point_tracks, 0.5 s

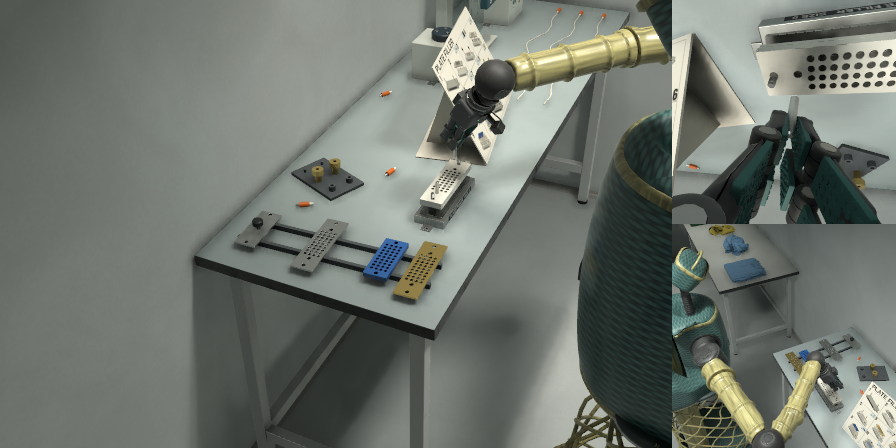R 281 -208 1960, -28 46 85, -79 39 -47, 7. Base. Camera 1140, -5 -81 -58
0: (472.4, 108.0, 1.859)
1: (455.4, 134.7, 1.966)
2: (447.4, 138.5, 1.954)
base: (0.000, 0.000, 0.000)

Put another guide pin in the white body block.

0: (472.4, 114.4, 1.867)
1: (454.7, 141.1, 1.974)
2: (448.7, 143.9, 1.964)
base: (0.000, 0.000, -0.001)
